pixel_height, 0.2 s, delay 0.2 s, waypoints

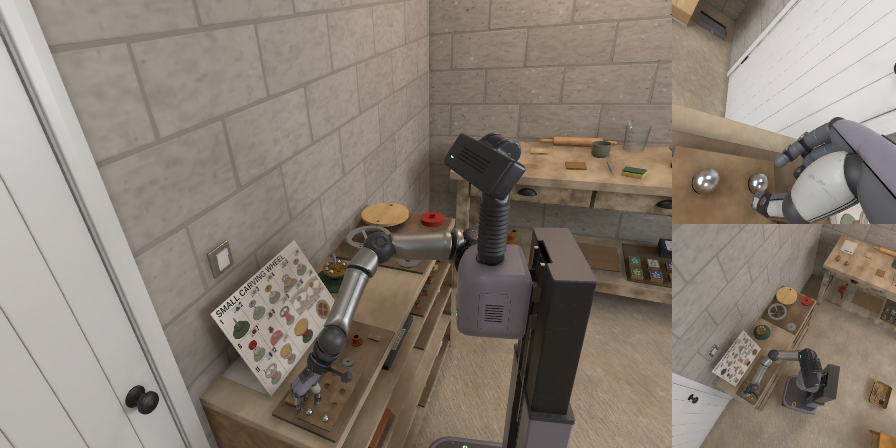R -175 927 737, 0 100 1, -91 1 -41, 18, tips 12 18 105, 13 60 106, 6 37 62, -9 34 55. Base. Camera 976, -5 47 88, 99 11 0

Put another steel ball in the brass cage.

R307407039499499501501t500500500i500499500m500500500r500500500 B500500501
